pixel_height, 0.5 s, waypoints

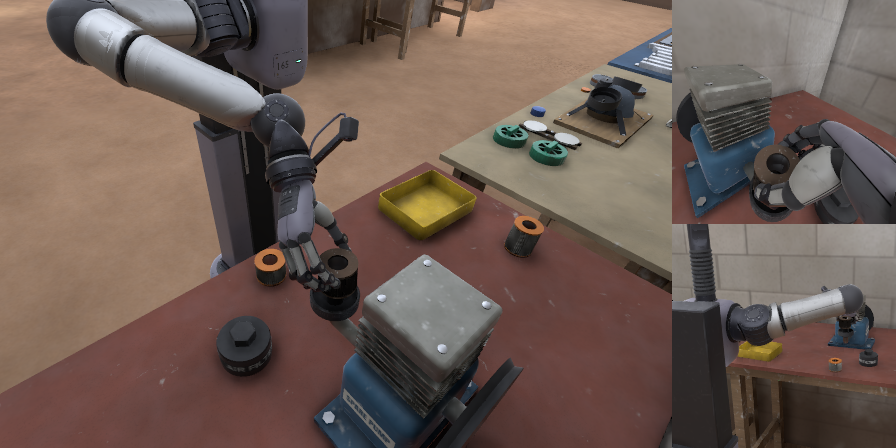R 20 368 338, 61 76 -22, -34 0 -94, 45, tips 12 11 104, 18 68 105, 3 69 105, -11 66 102. Camera 532, 3 66 75, 100 -5 0

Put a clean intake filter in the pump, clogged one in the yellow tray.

R382206178500474500485t501518497i500490499m501493499r500496500
